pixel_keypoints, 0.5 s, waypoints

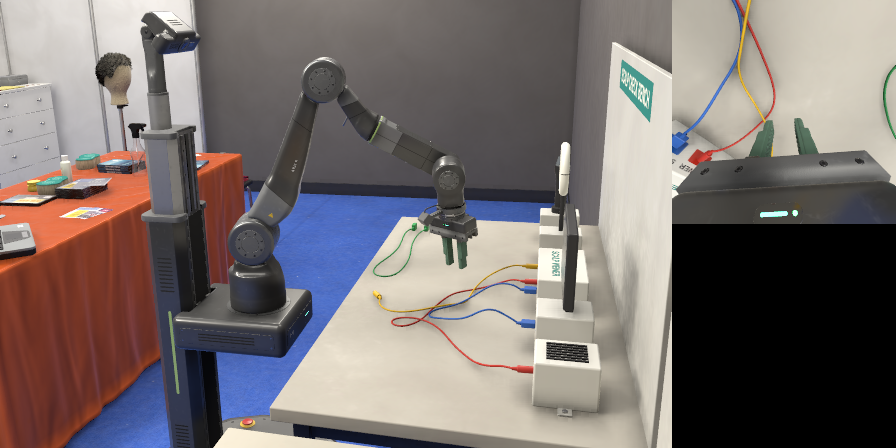R 294 92 1755, 14 92 37, -67 -19 72, 29. Base. Camera 1472, -3 -96 -28

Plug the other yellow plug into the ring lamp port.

R560501483570568496550569477 B500500500
